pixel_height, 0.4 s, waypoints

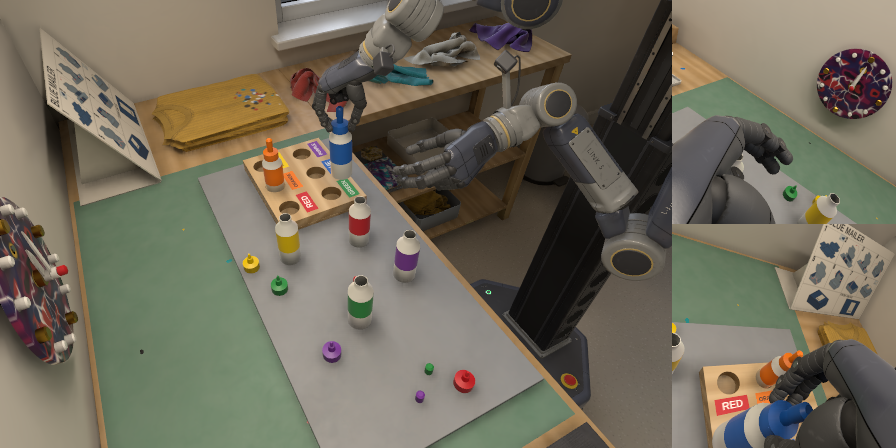R 1 472 726, 0 100 0, -97 0 24, 24, tips 12 28 124, 24 65 125, 6 67 125, -10 43 56, -22 42 51. L 113 466 602, -84 45 30, 35 3 94, 58, tips 15 -11 124, 24 -84 125, 6 -84 126, -10 -40 66, -22 -39 60. Base. Camera 731, -1 71 70, 100 1 0

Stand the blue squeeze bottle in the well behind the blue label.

R326117237501483500485t506531488i498483494m499483493r500500500l500500500 L415165279500547498500t500500500i500500500m500500500r500500500l500500500 B500500500
